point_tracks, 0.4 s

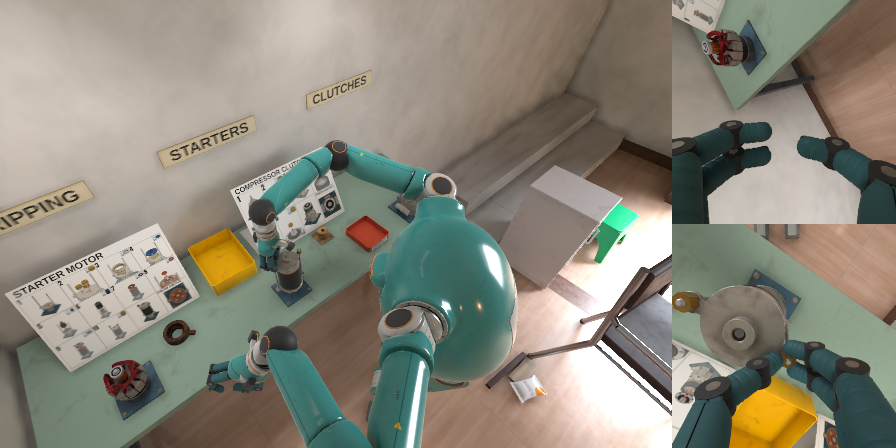R -198 128 1103, 0 68 73, -27 71 -66, 1, tips 0 -9 145, 12 8 146, -12 10 146. L -252 379 802, -60 60 52, 80 41 44, 20, tips 0 19 130, 12 -18 131, -12 -18 131. Base. Camera 1087, 0 -68 -73
0: (267.4, 238.7, 1.015)
1: (274.2, 260.5, 1.110)
2: (271.7, 265.6, 1.096)
3: (0.000, -0.009, 0.145)
4: (0.012, 0.008, 0.146)
5: (-0.012, 0.010, 0.146)
10: (250.9, 366.0, 0.739)
11: (234.5, 387.7, 0.811)
12: (218.3, 384.1, 0.793)
13: (0.000, 0.019, 0.130)
14: (0.012, -0.018, 0.131)
15: (-0.012, -0.018, 0.131)
base: (0.000, 0.000, 0.000)

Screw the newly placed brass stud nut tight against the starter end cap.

0: (267.3, 238.5, 1.013)
1: (274.3, 259.9, 1.109)
2: (271.3, 265.9, 1.093)
3: (0.000, -0.012, 0.145)
4: (0.012, 0.010, 0.147)
5: (-0.012, 0.012, 0.147)
10: (251.1, 366.0, 0.739)
11: (234.6, 387.7, 0.810)
12: (218.4, 384.1, 0.793)
14: (0.012, -0.019, 0.131)
